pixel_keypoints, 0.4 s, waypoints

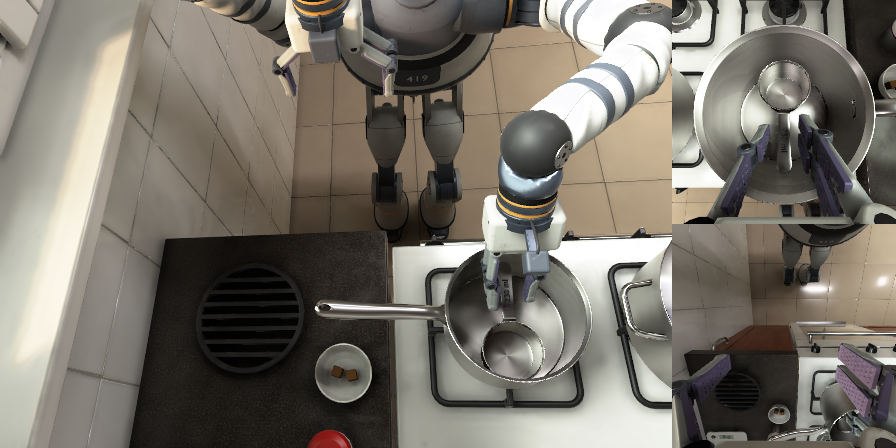R 5 -186 684, 14 41 90, 99 -4 -13, 120. L 234 87 670, 12 74 66, -99 5 13, 36. Camera 782, -14 -41 -90

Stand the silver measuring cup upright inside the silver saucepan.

R489194500 L693425402657541416704539414
